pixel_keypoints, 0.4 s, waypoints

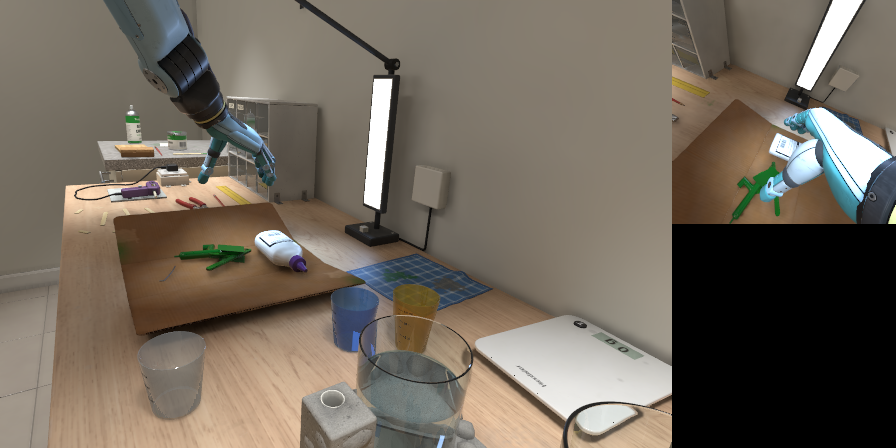R -194 -93 761, -23 79 56, 85 -12 52, 96, tips 15 -12 123, 21 106 124, 4 106 125, -13 107 122, -28 104 102. Camera 1133, 6 -95 -31

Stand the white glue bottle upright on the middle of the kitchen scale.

R456382493413463506469455506
